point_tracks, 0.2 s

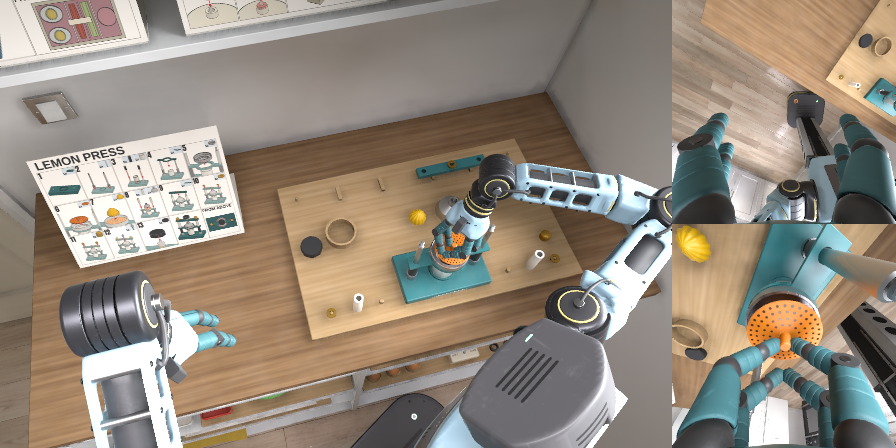R 249 54 1108, -24 65 72, 70 63 -33, 6, tips 19 -10 130, 19 12 130, -19 5 128, -19 -7 129. L -202 182 650, 0 46 89, 72 -61 32, 112, tips 19 66 131, 19 -66 131, -19 -66 131, -19 66 131. Base. Camera 2047, 0 -46 -89
0: (472.0, 211.4, 1.022)
1: (443.5, 243.7, 1.113)
2: (452.5, 251.3, 1.104)
3: (0.019, -0.010, 0.130)
4: (0.019, 0.012, 0.130)
5: (-0.019, 0.005, 0.128)
6: (-0.019, -0.007, 0.129)
10: (147.8, 339.8, 0.543)
11: (219.0, 328.7, 0.671)
12: (135.3, 400.4, 0.629)
13: (0.019, 0.066, 0.131)
14: (0.019, -0.066, 0.131)
15: (-0.019, -0.066, 0.131)
16: (-0.019, 0.066, 0.131)
base: (0.000, 0.000, 0.000)

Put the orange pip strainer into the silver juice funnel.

0: (470.3, 212.5, 1.028)
1: (443.0, 245.3, 1.118)
2: (450.0, 251.2, 1.111)
3: (0.019, 0.001, 0.125)
4: (0.019, -0.006, 0.122)
5: (-0.019, -0.006, 0.123)
6: (-0.019, 0.005, 0.123)
10: (147.9, 339.8, 0.543)
11: (219.1, 328.7, 0.671)
12: (135.4, 400.4, 0.629)
